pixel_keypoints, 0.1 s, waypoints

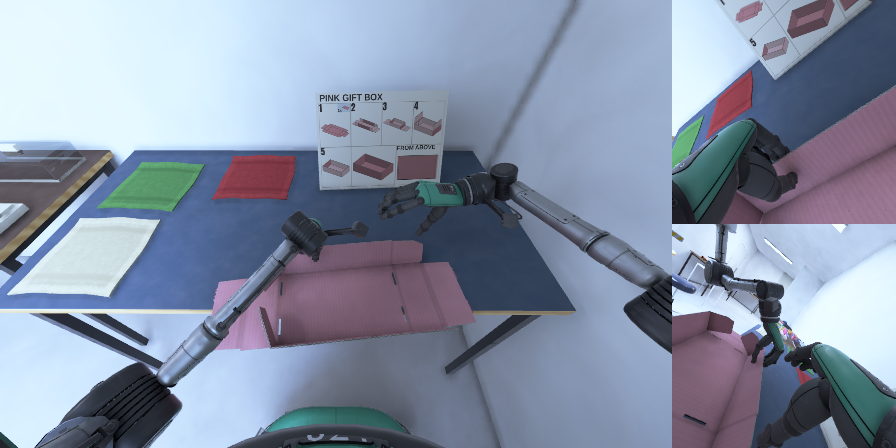R 157 -2 595, -56 57 59, -82 -35 -44, 96, tips 15 -12 123, 21 106 124, 4 107 125, -13 107 121, -28 105 102. L -54 71 642, -1 68 74, 13 73 -67, 11, tips 16 -31 125, 21 -55 126, 4 -58 126, -12 -60 122, -28 -66 110. Base. Head 0 44. Camera 575, 0 -67 -74

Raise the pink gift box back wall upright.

R607448499582510499547484500t500500500i500500500m500500500r500501500l500500500 L475491500478544505478535494t499495500i500504500m500505500r500505500l500506500 B500500500 E501499
